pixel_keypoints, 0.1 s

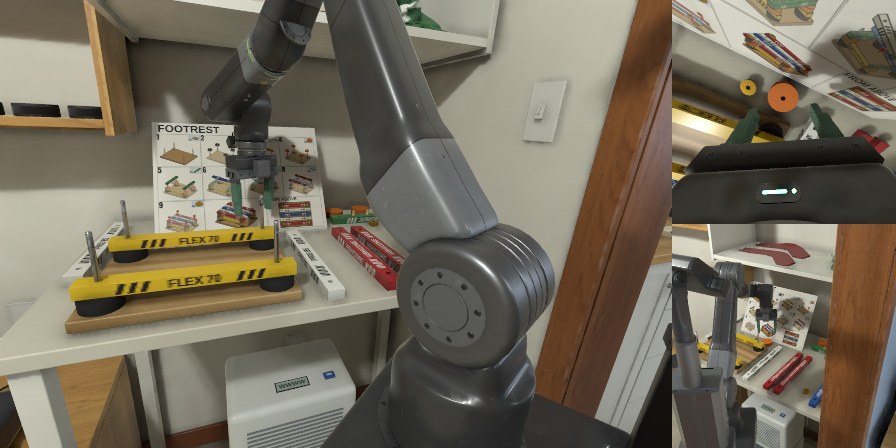R -195 -40 766, -4 95 30, 64 -20 74, 74. Base. Camera 286, 4 -95 -30

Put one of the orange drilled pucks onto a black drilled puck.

R416411508400491508433480508 B500500500
